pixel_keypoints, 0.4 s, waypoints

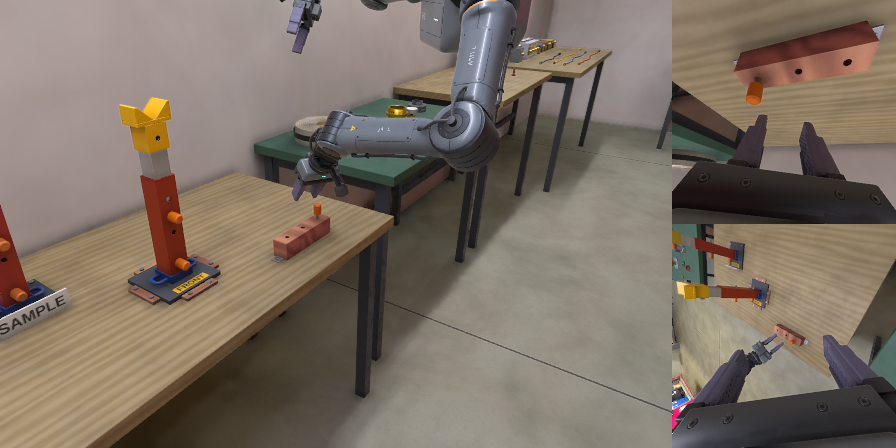R -117 -530 1383, -28 95 -13, 5 16 99, 94. L -80 -81 1247, -35 50 79, -85 17 -49, 42. Base. Camera 629, 1 -89 -45

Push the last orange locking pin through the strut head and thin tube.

R471169500 L492410528469452531492446528
